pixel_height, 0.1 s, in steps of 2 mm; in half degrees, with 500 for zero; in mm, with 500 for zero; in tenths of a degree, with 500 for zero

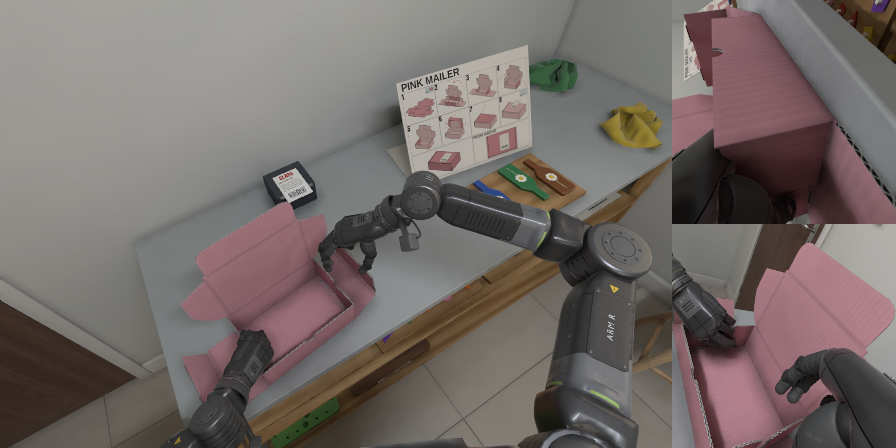R -29 646 396, -20 96 -19, -98 -17 13, 53, tips 15 12 124, 24 81 125, 7 80 125, -10 40 65, -22 39 58. L -261 783 290, -52 58 62, -76 1 -65, 0, tips 11 -40 123, 24 -53 126, 6 -53 124, -10 -43 56, -22 -42 51. Base. Camera 1561, -6 78 62, 100 8 0

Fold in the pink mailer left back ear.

R350256458505481506499t500500500i500499500m500500500r500500500l500500500 L245344386499499501500t506486495i499507498m500506497r500501500l500500500 B500500500
